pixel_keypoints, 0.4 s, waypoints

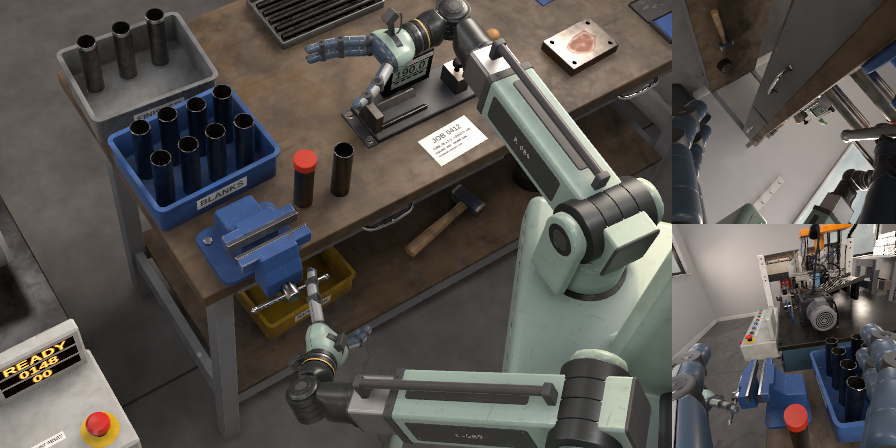R 1 -252 1703, -84 47 -28, -54 -65 53, 126, tips 0 -75 146, 12 74 147, -12 74 147. L 6 152 1830, 21 -57 79, -57 -73 -37, 126, tips 0 86 140, 12 -74 147, -12 -74 147. Camera 2477, 6 -55 -83

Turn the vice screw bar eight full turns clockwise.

R556236500522317500476244500 L452729510445624511489702508t500480508
